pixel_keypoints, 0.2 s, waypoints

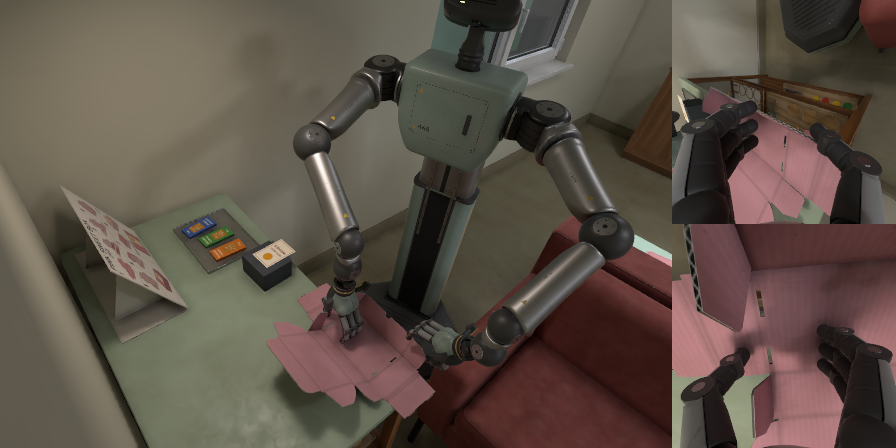R 6 289 1230, -10 78 62, 63 53 -57, 80, tips 0 -50 145, 23 45 146, 0 48 147, -23 48 147. L 236 331 1151, -45 22 86, 43 90 0, 60, tips 0 40 145, 23 -39 146, 0 -38 146, -23 -38 146. Base. Camera 1824, 7 -75 -65

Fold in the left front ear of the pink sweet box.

R506610508491635505511666511t500501500i500516501m500500500r500500500 L606678497582694497571658497t500501500i500499500m500499500r500499500 B500500500
